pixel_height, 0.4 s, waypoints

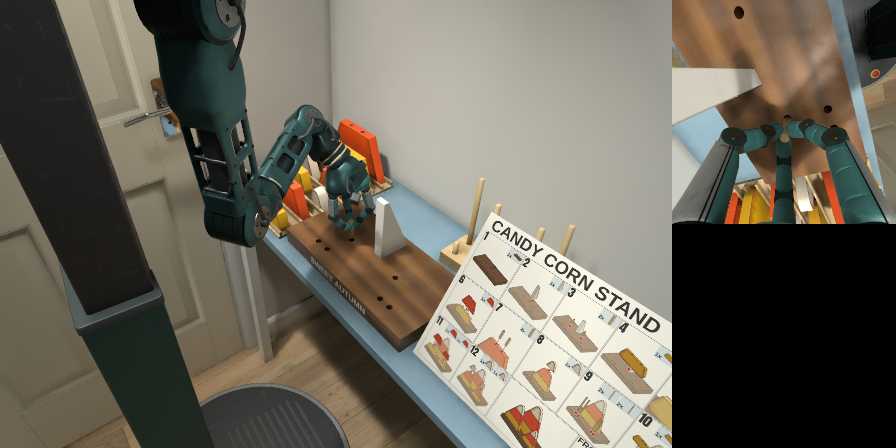R 22 688 854, 11 99 -4, -94 12 31, 6, tips 0 -10 151, 10 6 151, -10 6 151. Base. Camera 780, -1 63 78, 100 2 0

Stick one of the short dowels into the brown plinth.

R351223085500500500502t500517490i476489483m524488483 B500500500
